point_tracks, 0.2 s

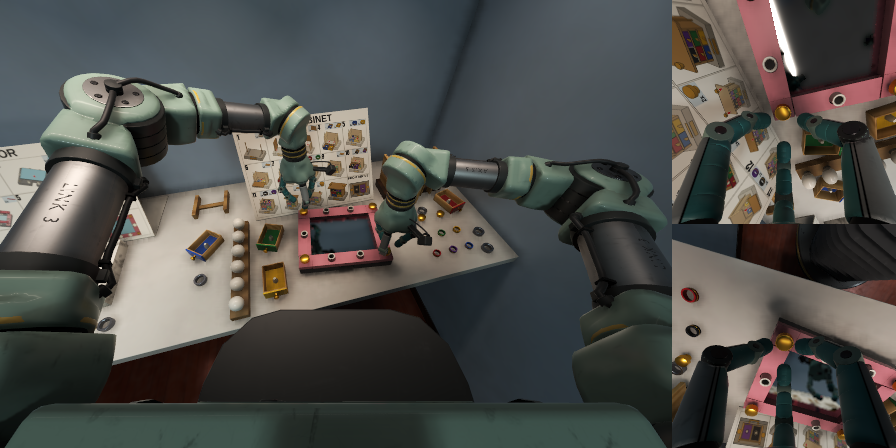R 139 50 590, 3 65 76, -100 0 3, 29, tips 0 -23 146, 20 12 145, -19 11 145. L -102 -74 671, 0 64 77, 39 71 -59, 36, tips 0 26 146, 22 -13 147, -22 -13 146. Base. Head 0 50. Camera 1377, 0 -64 -77
0: (396.1, 210.7, 0.499)
1: (397.3, 242.1, 0.589)
2: (378.4, 242.2, 0.591)
3: (0.000, -0.023, 0.146)
4: (0.020, 0.012, 0.145)
5: (-0.019, 0.011, 0.145)
10: (295.6, 164.6, 0.579)
11: (303.8, 204.4, 0.654)
12: (298.3, 192.5, 0.687)
13: (0.000, 0.026, 0.146)
14: (0.022, -0.013, 0.147)
15: (-0.022, -0.013, 0.146)
base: (0.000, 0.000, 0.000)
head: (-0.001, 0.873)

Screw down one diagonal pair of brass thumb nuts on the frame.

0: (397.3, 209.0, 0.493)
1: (398.3, 239.0, 0.588)
2: (378.3, 242.2, 0.583)
3: (0.000, -0.025, 0.146)
4: (0.021, 0.012, 0.146)
5: (-0.021, 0.013, 0.146)
10: (295.3, 163.9, 0.577)
11: (305.4, 203.3, 0.654)
12: (296.4, 192.6, 0.684)
14: (0.023, -0.013, 0.147)
head: (-0.004, 0.872)
